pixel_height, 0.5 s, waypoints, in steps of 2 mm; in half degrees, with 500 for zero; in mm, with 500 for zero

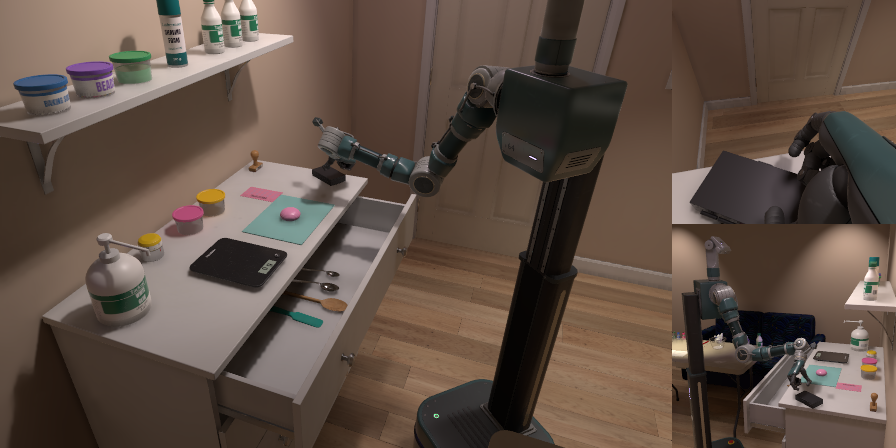R -5 720 1613, -33 84 42, 79 0 62, 34, tips 15 13 109, 16 81 111, 6 43 74, -10 40 66, -21 39 59. Camera 1727, 0 51 86, 100 0 0

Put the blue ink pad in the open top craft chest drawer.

R334166504501500502501t500500500i500500500m500500500r500500500l500500500
